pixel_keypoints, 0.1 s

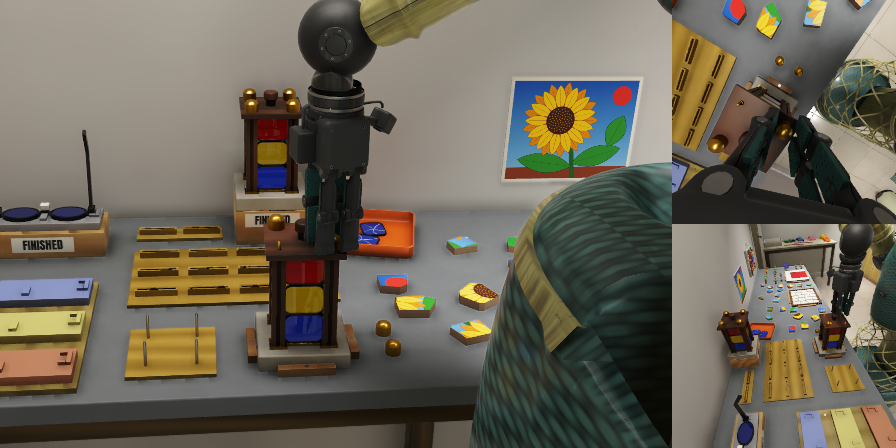R -5 9 1113, -3 92 39, 37 38 -85, 25. Base. Camera 1426, 3 -92 -40

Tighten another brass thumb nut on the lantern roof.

R500347496488483496505503497 B500500500
